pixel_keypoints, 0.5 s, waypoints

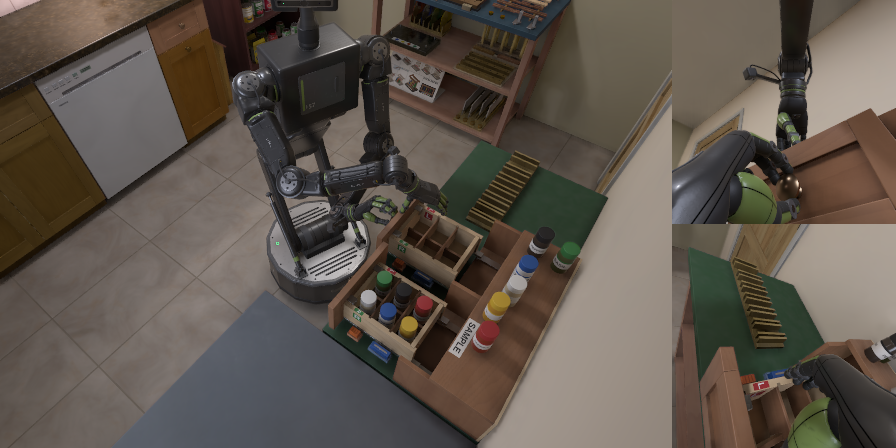R 263 -48 1360, 1 61 79, 99 -11 7, 96, tips 15 -13 123, 21 106 124, 4 106 125, -13 107 122, -28 104 102. L 180 -15 1435, 82 45 -35, -13 74 66, 23, tips 14 -31 125, 23 -71 125, 3 -68 123, -10 -40 66, -21 -39 60. Base. Camera 1213, -1 -61 -79

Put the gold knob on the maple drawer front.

R590436503566479502603473503t501501501i500500500r500500500 L524468499555497496557488502t501488497i499506499m500504499r500500500l500500500
